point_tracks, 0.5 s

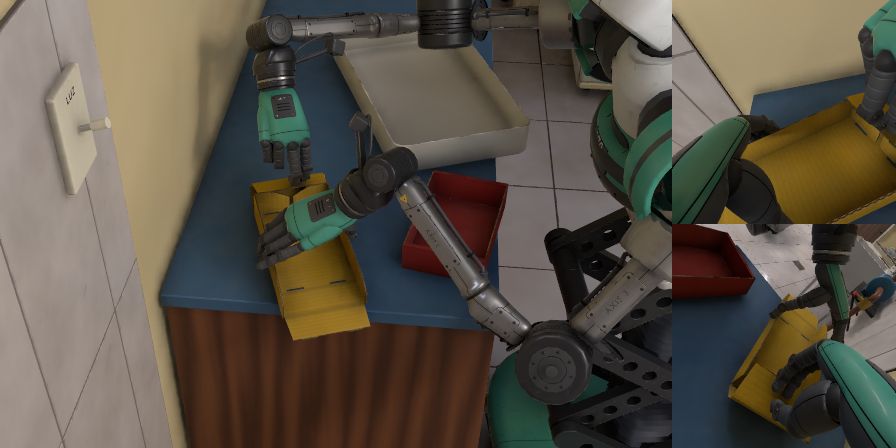R -64 -82 1507, 0 76 65, 23 63 -74, 6, tips 15 36 123, 23 58 124, 7 57 123, -10 43 56, -22 42 51. L -43 27 1419, -6 50 87, 98 -15 15, 96, tips 16 20 118, 21 -113 120, 3 -112 123, -12 -116 116, -31 -124 84. Base. Camera 981, -1 -76 -65
0: (292.6, 108.5, 1.429)
1: (293.4, 166.8, 1.516)
2: (296.6, 176.4, 1.497)
3: (0.015, 0.036, 0.123)
4: (0.023, 0.058, 0.124)
5: (0.007, 0.057, 0.123)
6: (-0.010, 0.043, 0.056)
7: (-0.022, 0.042, 0.051)
10: (309.2, 199.4, 1.315)
11: (343.9, 235.0, 1.428)
12: (268.3, 246.7, 1.410)
13: (0.016, 0.020, 0.118)
14: (0.021, -0.113, 0.120)
15: (0.003, -0.112, 0.123)
16: (-0.012, -0.116, 0.116)
17: (-0.031, -0.124, 0.084)
base: (0.000, 0.000, 0.000)

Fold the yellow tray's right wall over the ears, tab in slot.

0: (292.9, 122.8, 1.446)
1: (293.7, 179.5, 1.534)
2: (297.0, 189.4, 1.514)
4: (0.024, 0.058, 0.124)
5: (0.007, 0.057, 0.124)
6: (-0.010, 0.043, 0.057)
7: (-0.022, 0.041, 0.052)
10: (308.4, 200.6, 1.317)
11: (344.0, 235.7, 1.430)
12: (268.5, 248.0, 1.413)
13: (0.017, 0.007, 0.122)
14: (0.020, -0.105, 0.123)
15: (0.003, -0.103, 0.125)
